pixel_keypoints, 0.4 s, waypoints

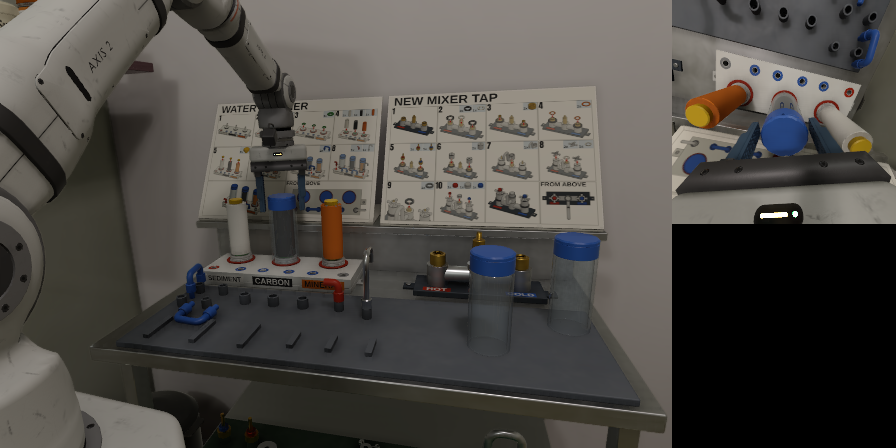R -111 -40 919, 4 97 25, -100 5 -4, 69. Camera 343, -4 -97 -25

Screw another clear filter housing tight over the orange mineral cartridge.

R443358486469445487425449486
